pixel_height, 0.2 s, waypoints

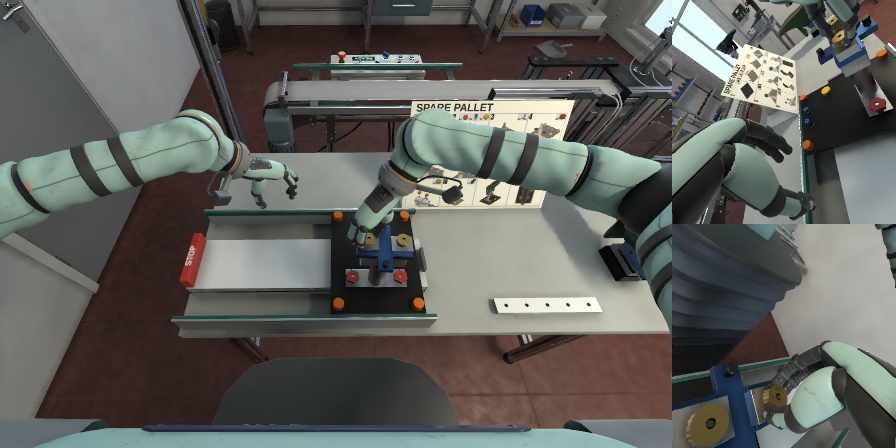R 61 469 290, 1 100 1, -84 1 -55, 18, tips 11 23 104, 20 54 105, 5 55 106. L -120 469 385, 0 100 0, -87 0 -50, 46, tips 13 -10 105, 20 -68 106, 5 -69 105. Base. Head 0 54. Camera 719, 0 82 57, 100 0 0

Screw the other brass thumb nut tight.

R369237250500554501484t503515496i499493498m500492497 L276197250500500500501t500500500i500500500m500500500 B500500500
